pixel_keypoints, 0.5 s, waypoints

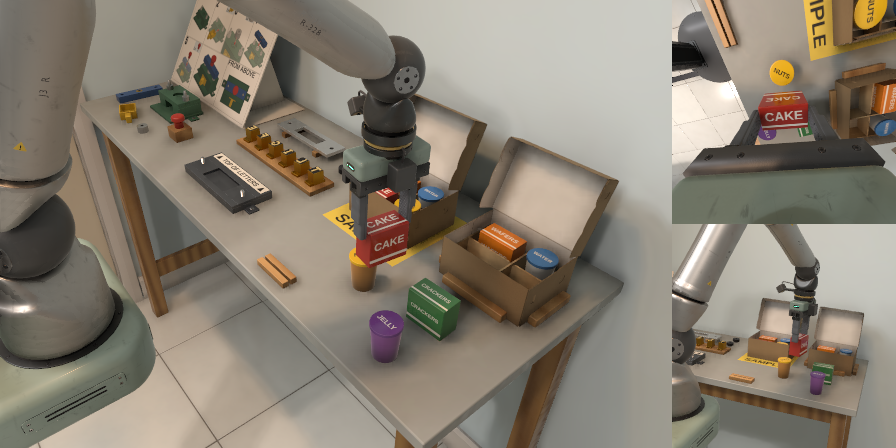R 67 -3 779, 0 81 59, 87 -29 40, 66. Base. Camera 610, 0 -81 -59

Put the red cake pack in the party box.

R615360524579461563633482482 B500500500
